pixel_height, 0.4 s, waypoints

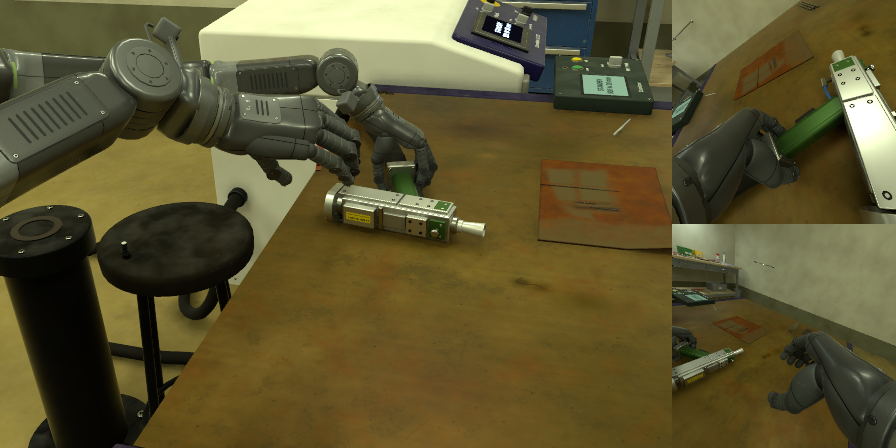R -35 339 725, 29 85 44, 95 -32 -1, 55, tips 15 12 124, 21 82 125, 4 81 125, -12 82 122, -27 84 109. L 98 557 1102, 1 99 -11, -100 2 5, 42, tips 15 -14 125, 21 -68 126, 4 -74 125, -12 -66 122, -27 -69 109. Camera 572, -1 50 87, 100 3 0

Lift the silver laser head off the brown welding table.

R312165233t500500500i500500500m500499500r500500500l500500500 L401184018500500500481t502463491i499519494m500512498r500502500l500503500
